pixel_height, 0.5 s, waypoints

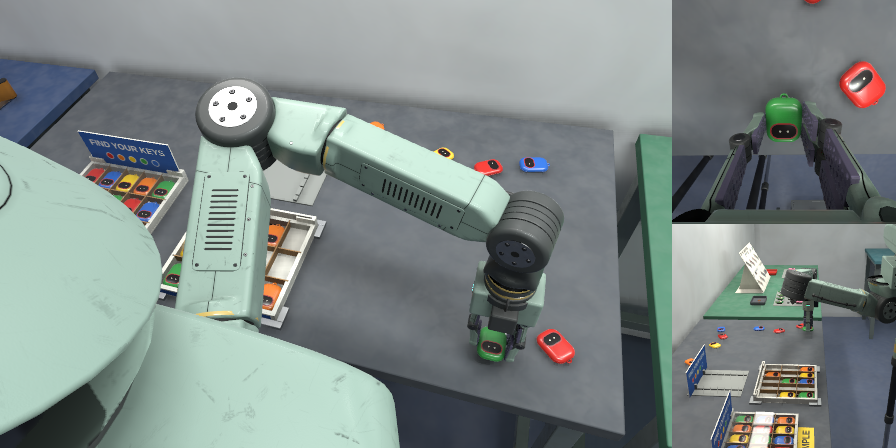R 171 691 359, 0 100 0, 95 0 -32, 39. Base. Camera 736, -7 75 65, 100 9 0

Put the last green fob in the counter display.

R378271059500500500494 B500500500
